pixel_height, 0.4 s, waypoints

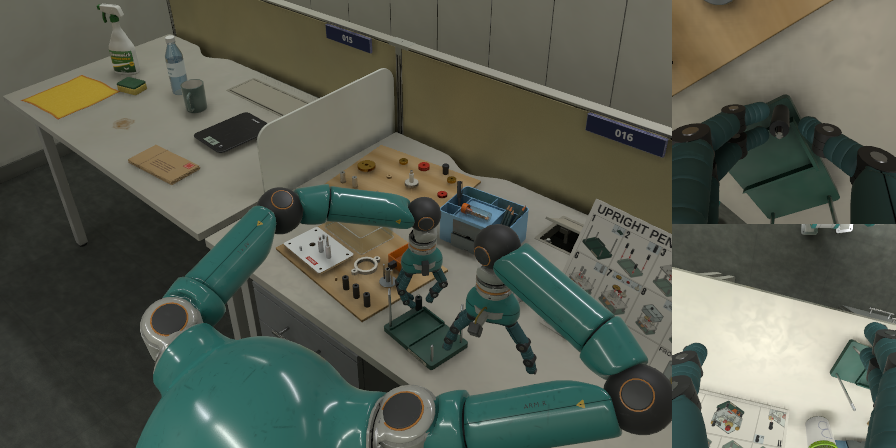R 200 970 917, 0 100 0, -87 0 50, 126, tips 0 -75 146, 12 74 147, -12 74 147. L 110 1145 1259, -3 100 1, 99 3 11, 24, tips 0 21 145, 12 -20 146, -12 -20 146. Base. Camera 1196, -4 59 81, 100 7 0

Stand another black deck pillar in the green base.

L419292065500500500501t500500501i500500500m500500500
